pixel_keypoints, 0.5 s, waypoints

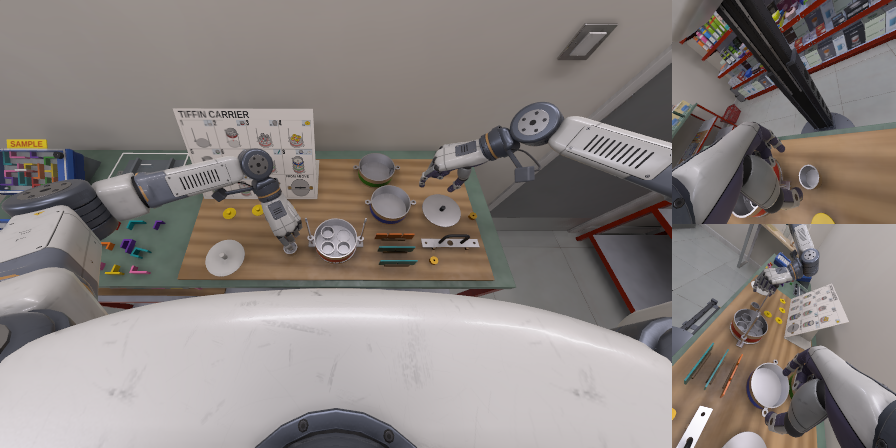R 268 -102 594, -1 45 89, -98 -19 9, 38, tips 15 10 124, 15 84 126, 6 43 74, -10 40 66, -21 39 60. L -148 37 646, 0 46 89, -50 -77 40, 38, tips 15 -10 124, 15 -83 126, 6 -44 74, -10 -40 66, -21 -39 60. Base. Head 0 63. Camera 718, 0 -45 -89

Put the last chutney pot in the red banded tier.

R622392501609444502590439500t500500500i500500500m500500500r500500500l500500500 L444506602448519585456541588t500500500i500500500m500500500r500500500l501500500 B500500500
